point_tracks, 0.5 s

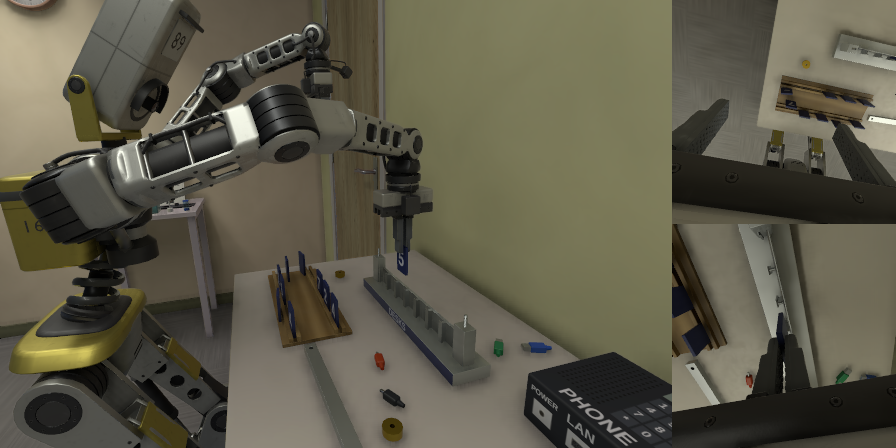R 140 46 725, 4 96 26, 96 -12 26, 5. L -40 -265 918, 4 96 26, 25 24 -94, 110. Base. Camera 392, -4 -96 -26
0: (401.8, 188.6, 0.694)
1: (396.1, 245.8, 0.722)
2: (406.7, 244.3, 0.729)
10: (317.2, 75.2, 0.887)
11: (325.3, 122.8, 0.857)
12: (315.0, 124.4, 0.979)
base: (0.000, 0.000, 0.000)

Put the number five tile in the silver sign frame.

0: (401.8, 209.2, 0.706)
1: (397.1, 264.5, 0.735)
2: (405.7, 263.1, 0.740)
10: (317.2, 75.2, 0.887)
11: (325.3, 122.8, 0.857)
12: (315.0, 124.3, 0.979)
